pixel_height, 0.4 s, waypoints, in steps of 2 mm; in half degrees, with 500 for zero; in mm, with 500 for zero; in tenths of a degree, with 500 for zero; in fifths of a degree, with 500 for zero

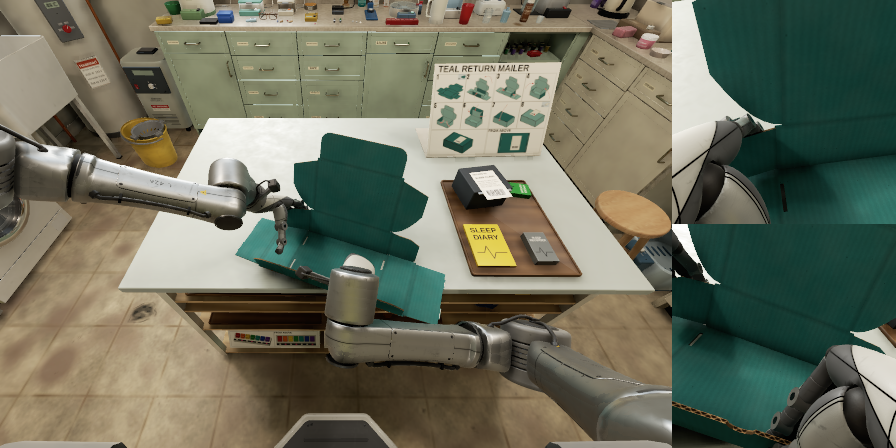R 11 607 317, -26 96 7, 48 7 88, 0, tips 16 36 134, 23 49 134, 6 53 132, -11 55 131. L -99 594 456, 41 81 -42, -20 -37 -91, 104, tips 6 39 115, 25 -143 111, 7 -143 112, -11 -144 108. Base. Head 0 50. Camera 1452, 0 77 64, 100 0 0

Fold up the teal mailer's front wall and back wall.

R340284422500500500500t503528489i497488494m500497498r500493497 L294242426510501497500t499500500i500501501m500501500r500500500 B501499500
